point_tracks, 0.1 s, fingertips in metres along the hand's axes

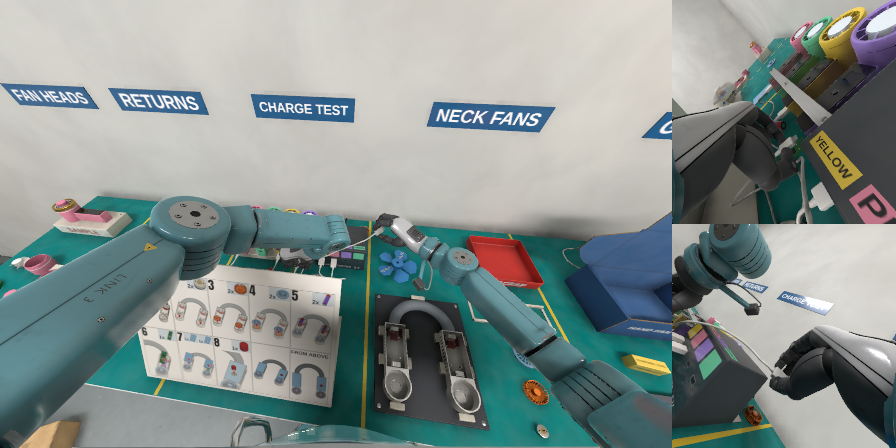R 128 23 660, -51 4 86, -43 -88 -21, 12, tips 15 34 124, 21 61 125, 3 60 125. L -118 132 669, -6 70 71, 99 15 -7, 0, tips 18 -35 106, 19 -56 108, 6 -45 62. Base. Head 0 46. Camera 608, 0 -70 -72
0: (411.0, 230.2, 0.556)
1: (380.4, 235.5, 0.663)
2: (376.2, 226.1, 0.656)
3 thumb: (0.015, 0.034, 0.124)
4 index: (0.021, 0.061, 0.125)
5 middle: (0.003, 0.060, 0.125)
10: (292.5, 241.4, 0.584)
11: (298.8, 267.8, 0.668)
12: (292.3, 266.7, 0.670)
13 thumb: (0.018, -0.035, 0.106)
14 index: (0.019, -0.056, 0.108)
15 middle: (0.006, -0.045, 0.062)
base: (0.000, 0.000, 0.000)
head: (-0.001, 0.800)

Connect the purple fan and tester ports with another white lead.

0: (411.0, 230.2, 0.556)
1: (379.7, 233.7, 0.662)
2: (377.0, 227.8, 0.657)
3 thumb: (0.016, 0.050, 0.118)
4 index: (0.021, 0.051, 0.122)
5 middle: (0.005, 0.054, 0.122)
10: (292.8, 239.5, 0.588)
11: (299.8, 265.7, 0.673)
12: (293.4, 264.7, 0.675)
13 thumb: (0.021, -0.055, 0.095)
14 index: (0.024, -0.036, 0.094)
15 middle: (0.006, -0.045, 0.063)
head: (0.000, 0.797)
